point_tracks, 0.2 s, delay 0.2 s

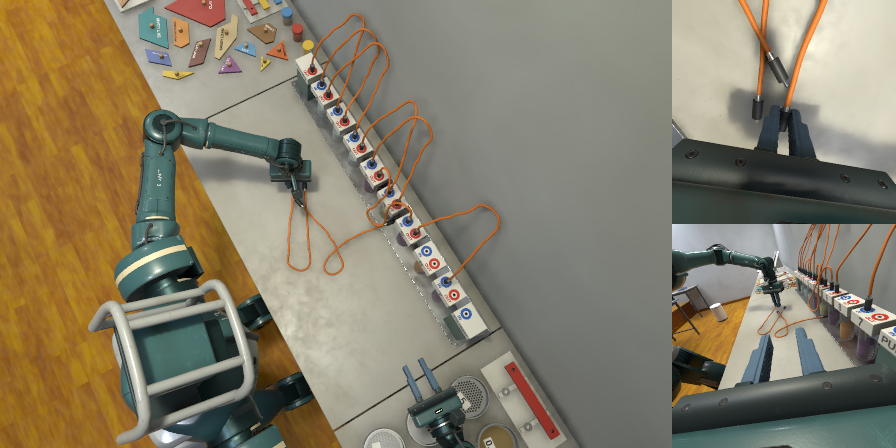R 182 331 1188, -42 -84 36, 91 -39 15, 30. L -126 -115 1486, -3 30 95, -100 0 -3, 12. Base. Camera 1429, 4 -29 -96
0: (439.0, 416.6, 1.145)
1: (404.1, 370.8, 1.184)
2: (423.1, 361.6, 1.192)
10: (289.4, 166.5, 1.372)
11: (286.0, 183.2, 1.486)
12: (297.2, 183.2, 1.487)
base: (0.000, 0.000, 0.000)

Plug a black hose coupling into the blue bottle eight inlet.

0: (438.9, 416.7, 1.144)
1: (404.1, 370.9, 1.184)
2: (423.1, 361.7, 1.191)
10: (296.7, 154.0, 1.279)
11: (295.4, 181.1, 1.383)
12: (302.9, 180.6, 1.384)
